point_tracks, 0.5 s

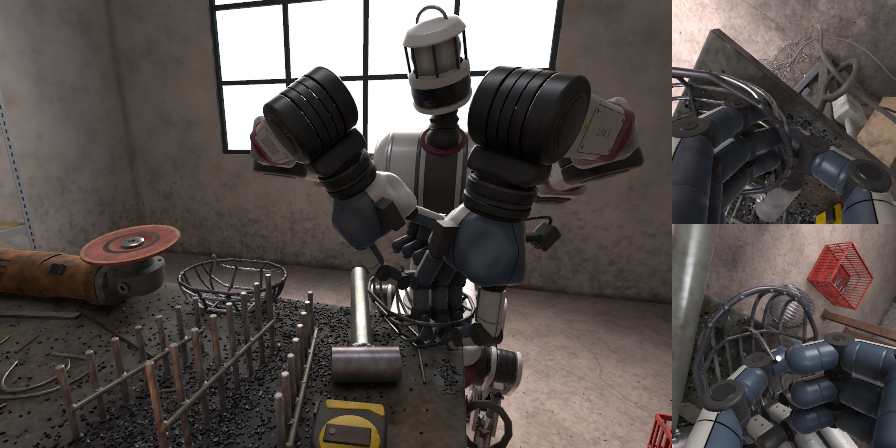R 96 62 487, 52 73 45, 75 -64 17, 0, tips 0 -1 146, 23 11 109, 0 12 108, -23 11 109. L 123 119 414, -15 90 40, 29 43 -86, 0, tips 0 7 141, 23 -14 145, 0 -8 142, -23 -10 143. Camera 266, -1 -96 -28
0: (364.8, 200.8, 0.433)
1: (404.9, 277.6, 0.485)
2: (416.2, 267.2, 0.488)
3: (0.000, -0.001, 0.146)
4: (0.023, 0.011, 0.109)
5: (0.000, 0.012, 0.108)
6: (-0.023, 0.011, 0.109)
10: (483.5, 233.8, 0.366)
11: (454.3, 339.5, 0.406)
12: (444.2, 327.0, 0.423)
13: (0.000, 0.007, 0.141)
14: (0.023, -0.014, 0.145)
15: (0.000, -0.008, 0.142)
16: (-0.023, -0.010, 0.143)

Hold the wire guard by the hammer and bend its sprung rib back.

0: (359.8, 192.2, 0.442)
1: (399.6, 268.4, 0.494)
2: (410.8, 258.2, 0.498)
3: (0.000, 0.002, 0.144)
10: (494.3, 242.2, 0.354)
11: (471.4, 358.5, 0.381)
12: (459.5, 346.1, 0.399)
13: (0.000, -0.012, 0.128)
14: (0.023, -0.003, 0.140)
15: (0.000, 0.001, 0.138)
16: (-0.023, -0.001, 0.139)
